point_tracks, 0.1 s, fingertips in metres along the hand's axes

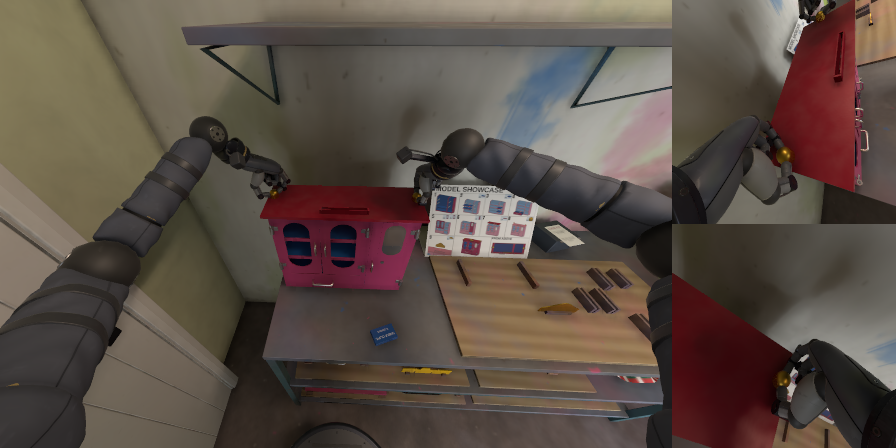R 232 -69 635, -1 74 67, 9 -67 74, 10, tips 17 30 106, 18 64 108, 6 44 63, -10 41 57, -22 42 51. L -180 -82 651, 0 74 67, -80 41 -44, 10, tips 18 -30 106, 17 -64 108, 7 -45 63, -10 -41 57, -22 -41 51. Base. Camera 1570, 0 -73 -68
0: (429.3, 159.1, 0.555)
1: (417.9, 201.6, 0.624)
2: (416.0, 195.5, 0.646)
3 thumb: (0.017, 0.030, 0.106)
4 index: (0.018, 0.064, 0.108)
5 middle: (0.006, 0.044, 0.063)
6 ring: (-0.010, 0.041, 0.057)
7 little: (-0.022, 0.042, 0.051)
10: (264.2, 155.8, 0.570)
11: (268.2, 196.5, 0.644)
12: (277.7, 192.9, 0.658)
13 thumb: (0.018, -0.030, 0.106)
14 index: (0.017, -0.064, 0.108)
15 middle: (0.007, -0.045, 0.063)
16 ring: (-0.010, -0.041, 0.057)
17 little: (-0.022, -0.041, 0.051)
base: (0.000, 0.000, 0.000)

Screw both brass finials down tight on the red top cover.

0: (428.8, 159.9, 0.554)
1: (415.8, 201.1, 0.628)
2: (417.7, 197.5, 0.641)
3 thumb: (0.018, 0.036, 0.104)
4 index: (0.019, 0.055, 0.104)
5 middle: (0.006, 0.045, 0.063)
6 ring: (-0.010, 0.042, 0.056)
7 little: (-0.021, 0.042, 0.051)
10: (264.9, 156.4, 0.570)
11: (269.9, 195.6, 0.650)
12: (277.0, 194.7, 0.653)
13 thumb: (0.018, -0.035, 0.104)
14 index: (0.020, -0.054, 0.105)
15 middle: (0.007, -0.044, 0.063)
16 ring: (-0.010, -0.042, 0.056)
17 little: (-0.021, -0.041, 0.051)
base: (0.000, 0.000, 0.001)
